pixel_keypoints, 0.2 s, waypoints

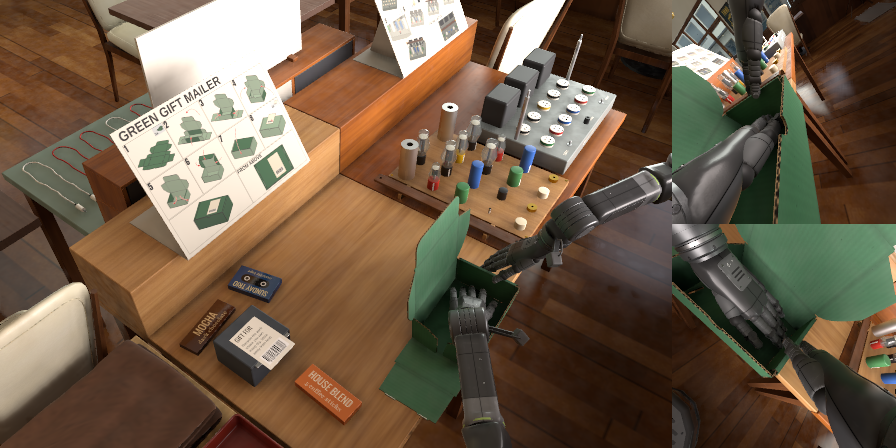R 438 139 1316, 26 77 58, -85 -10 52, 32, tips 54 103 77, 26 145 95, 4 154 102, -17 145 98, -40 123 86. L 305 245 1309, 3 63 77, -29 75 -60, 30, tips 55 -104 74, 29 -144 95, 3 -152 104, -17 -142 101, -40 -122 85. Base. Camera 1858, 0 -71 -70

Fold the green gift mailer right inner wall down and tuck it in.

R675525493698584486678584486t501501498i517497500m500500499r500500499l501499500 L642614500631671498635640501t500500500i500500500m504492488r499497496l500500501 B500500500
